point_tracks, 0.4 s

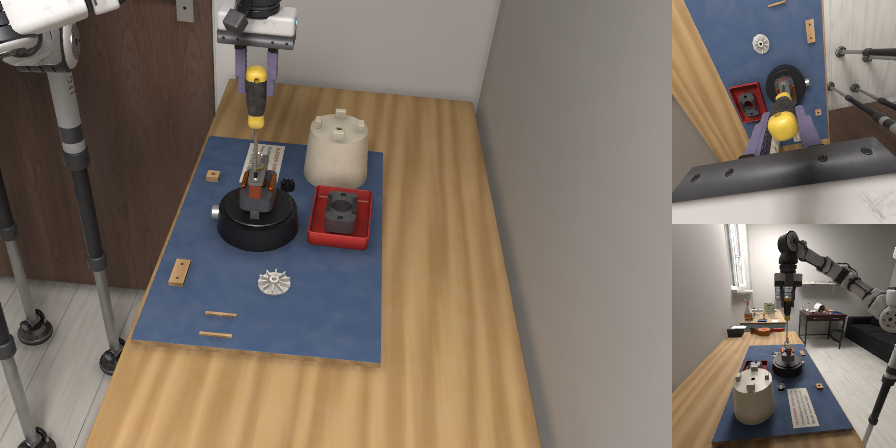R -122 -214 1092, -8 79 61, -100 -9 -1, 32. Base. Camera 827, 8 -79 -61
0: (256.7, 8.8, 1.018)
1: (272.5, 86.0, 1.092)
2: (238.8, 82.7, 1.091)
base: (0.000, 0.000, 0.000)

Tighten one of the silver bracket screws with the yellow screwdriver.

0: (257.4, 10.1, 1.020)
1: (262.8, 91.6, 1.079)
2: (250.2, 80.0, 1.106)
